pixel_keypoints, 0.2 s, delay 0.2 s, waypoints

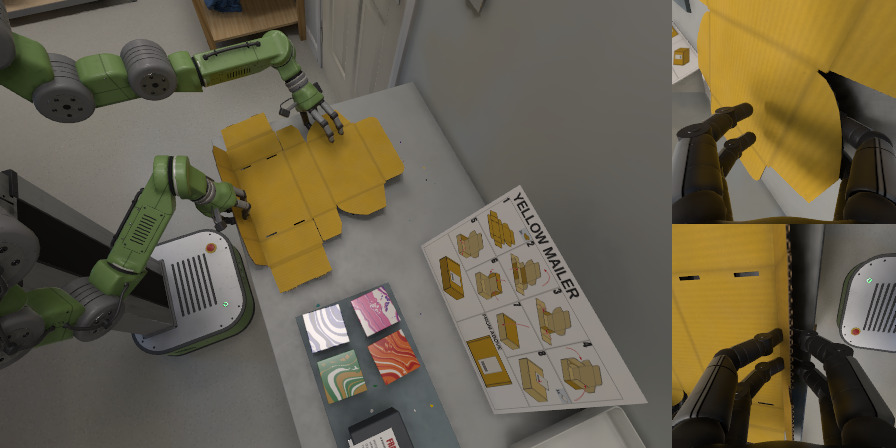R -254 -33 918, 27 25 93, -89 44 14, 0, tips 18 -6 146, 18 7 146, -18 7 146, -18 -6 146. L -22 -263 1008, 50 71 49, -47 -25 84, 66, tips 19 41 147, 18 -41 147, -18 -41 147, -18 41 147. Base. Camera 885, 3 -37 -93

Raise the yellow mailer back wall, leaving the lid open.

R377460500408477500400484501t500497500i500503500m500503500r500497500 L469309500486363496497365504t500501500i500500500m500500500r500500500 B500500500
